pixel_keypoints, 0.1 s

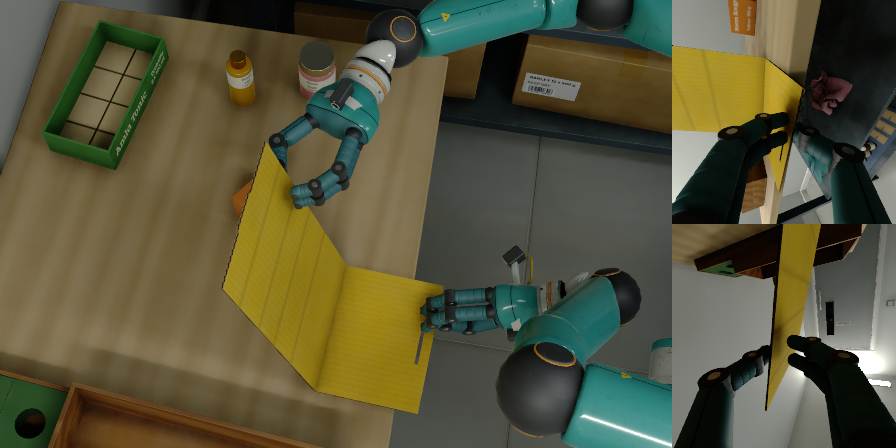R -49 -43 1264, -52 79 -32, 85 42 -32, 14, tips 0 -20 146, 12 11 147, -12 11 147. L 126 125 1434, -93 14 33, 36 40 84, 0, tips 0 13 144, 12 -2 144, -12 -2 144. Base. Camera 2180, 0 -42 -91

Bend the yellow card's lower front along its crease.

R530307477471421472493435474t500500500i500494500m500494500 L681625501595645502590637503t500470481i500521488m500520488 B500500500
